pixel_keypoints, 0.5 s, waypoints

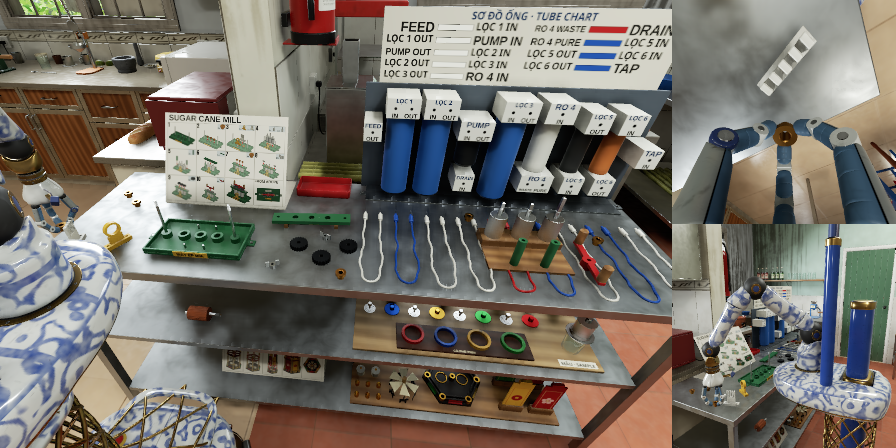R -816 0 1020, 0 80 60, -91 24 -33, 22, tips 0 -18 146, 18 10 146, -15 9 146. Base. Camera 649, 0 -80 -59

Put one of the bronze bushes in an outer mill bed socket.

R198405445226461445215464452t500510496i487492493m512493494 B500500500
